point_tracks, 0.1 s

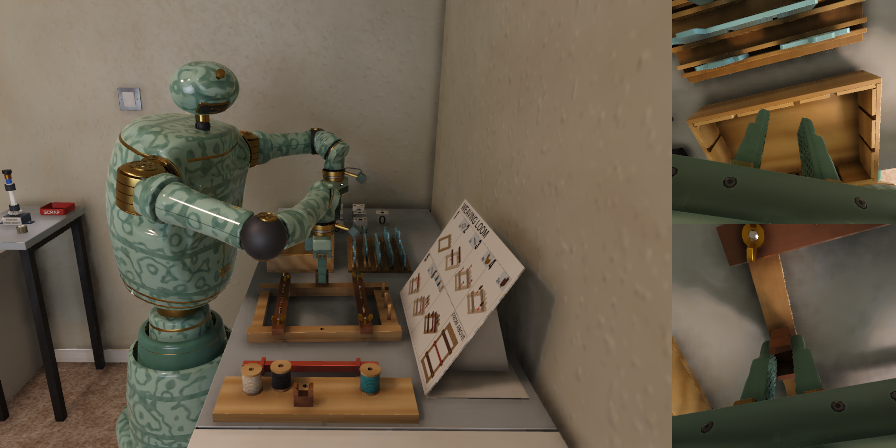R -36 137 1299, -1 95 32, 3 32 -95, 17. L -7 -19 1527, -1 95 32, -45 29 -85, 30. Base. Camera 602, 1 -95 -32
0: (321.1, 232.0, 1.261)
1: (321.2, 272.4, 1.317)
2: (321.3, 278.3, 1.282)
10: (332.9, 178.7, 1.488)
11: (328.9, 219.1, 1.506)
12: (336.2, 214.6, 1.549)
base: (0.000, 0.000, 0.000)

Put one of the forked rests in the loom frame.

0: (321.3, 233.7, 1.263)
1: (321.4, 275.3, 1.310)
2: (321.5, 278.5, 1.291)
10: (332.9, 178.7, 1.488)
11: (328.8, 219.1, 1.506)
12: (336.2, 214.6, 1.548)
